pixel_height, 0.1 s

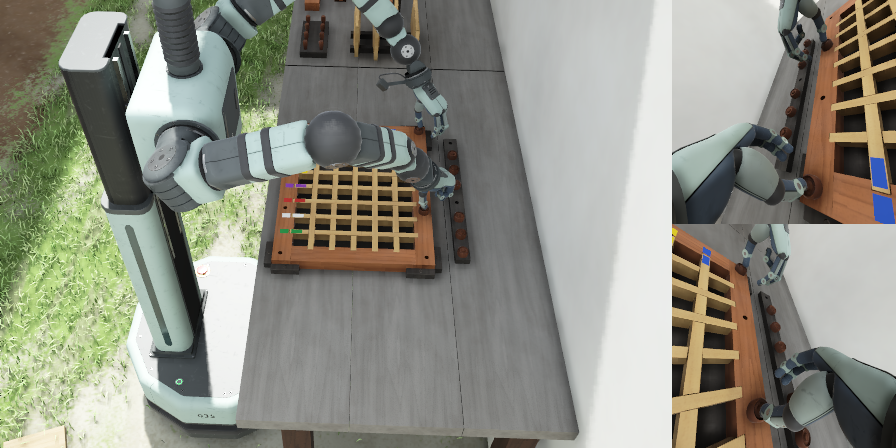R 223 1107 1027, 0 100 1, 79 0 62, 35, tips 11 14 104, 20 62 105, 5 62 105, -8 34 55. L 232 1106 1263, 1 100 0, -74 0 67, 33, tips 11 -16 104, 20 -62 106, 5 -61 105, -8 -34 56. Base. Camera 1160, 1 76 65, 100 -1 0

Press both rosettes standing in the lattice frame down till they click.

R431202041500500500485t503506500i500500500m500500500r500500499 L426131042499500501499t502499501i500499500m500500500r500500500 B500500500
